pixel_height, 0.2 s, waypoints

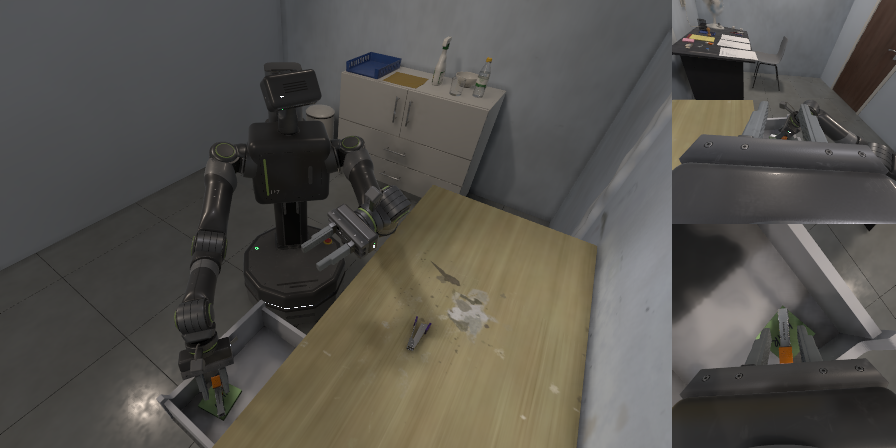R -250 835 338, 15 92 -37, -93 0 -37, 36. L -20 481 456, -78 19 -59, -62 -13 78, 42. Camera 900, 3 66 75, 100 -5 0

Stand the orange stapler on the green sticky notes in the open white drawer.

R208374145500500500500 L314254418501500500500
